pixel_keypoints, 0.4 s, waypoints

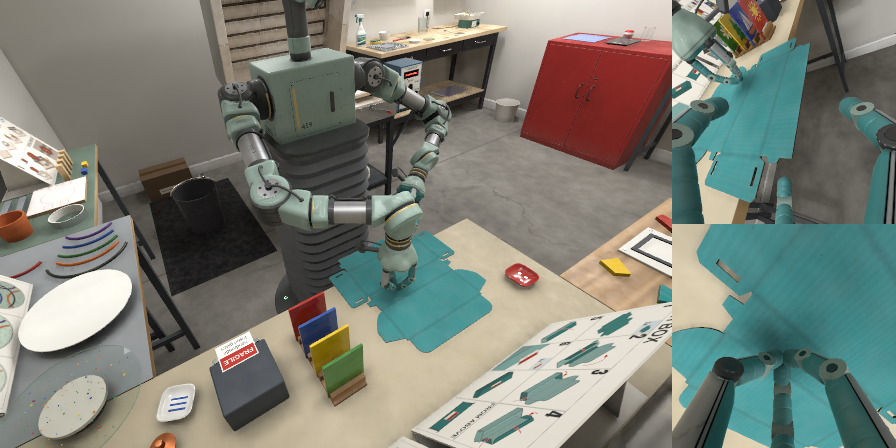R 154 157 836, 8 77 64, 73 -48 49, 0, tips 0 -9 146, 6 3 146, -7 2 147. L 203 -20 1029, -43 84 -33, -84 -23 50, 120, tips 0 68 147, 59 -34 147, -60 -34 146. Base. Camera 1549, -7 -78 -63

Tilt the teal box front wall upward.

R566550527559599528563592528t500502499i497498498m504497498 L561456476526493478570510471t500500500i499500500m500500500 B500500500
